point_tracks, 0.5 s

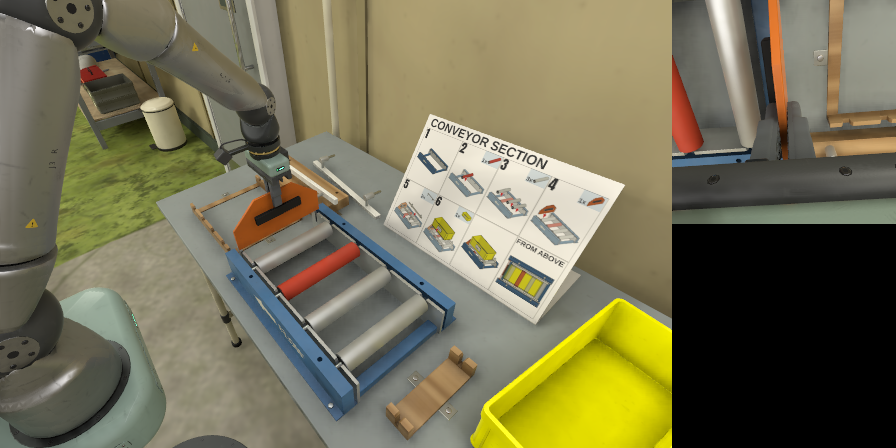R -138 -56 844, 6 76 65, -62 -48 62, 6. Base. Camera 657, -6 -76 -65
0: (264.3, 151.5, 0.766)
1: (277.0, 200.7, 0.836)
2: (271.2, 195.7, 0.852)
base: (0.000, 0.000, 0.000)

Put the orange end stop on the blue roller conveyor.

0: (266.6, 163.8, 0.784)
1: (278.3, 210.4, 0.856)
2: (273.9, 206.5, 0.868)
